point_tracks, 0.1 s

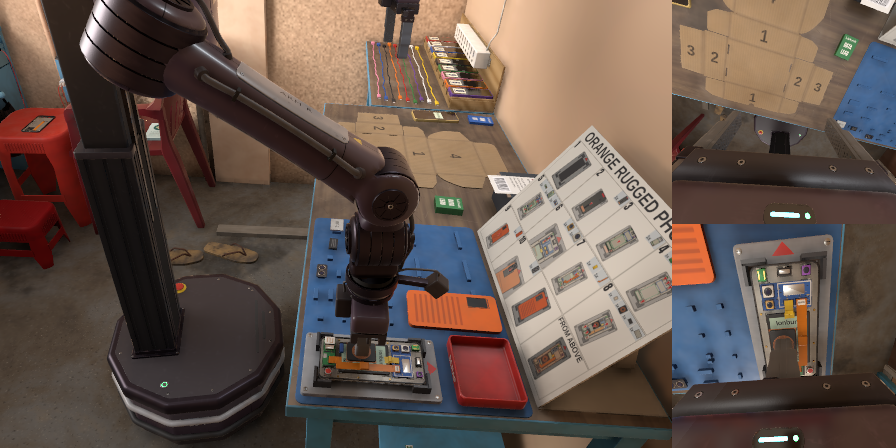R 39 184 705, -5 80 60, -3 60 -80, 0. L 130 -394 1027, -6 80 60, 16 60 -78, 110. Base. Camera 607, 6 -80 -60
0: (369.1, 288.4, 0.633)
1: (361.1, 340.2, 0.713)
2: (361.3, 351.0, 0.697)
10: (402.2, -17.8, 0.956)
11: (402.2, 52.1, 0.976)
12: (387.0, 34.4, 1.078)
base: (0.000, 0.000, 0.000)

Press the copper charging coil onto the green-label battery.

0: (369.7, 278.9, 0.632)
1: (360.4, 324.5, 0.723)
2: (362.5, 350.0, 0.685)
10: (404.3, -17.0, 0.952)
11: (404.0, 53.2, 0.973)
12: (388.6, 35.0, 1.075)
